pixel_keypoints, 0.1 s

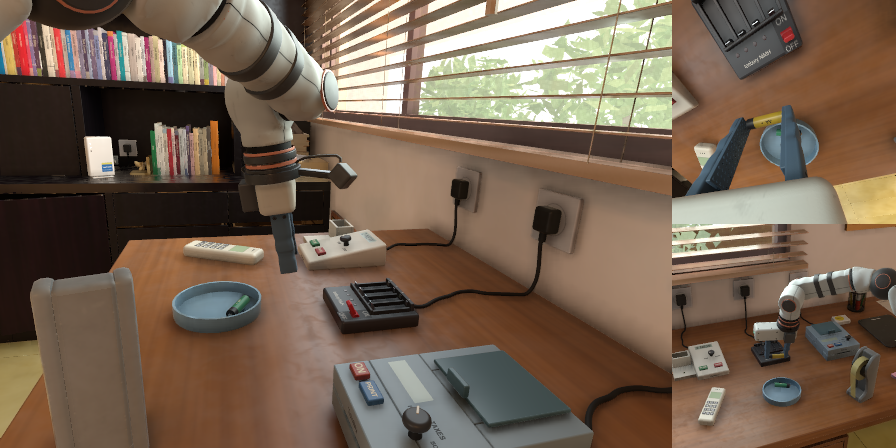R -64 50 548, 11 94 32, 9 31 -95, 49. Camera 283, 4 -96 -27

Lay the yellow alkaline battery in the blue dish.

R410421502426541494415570501
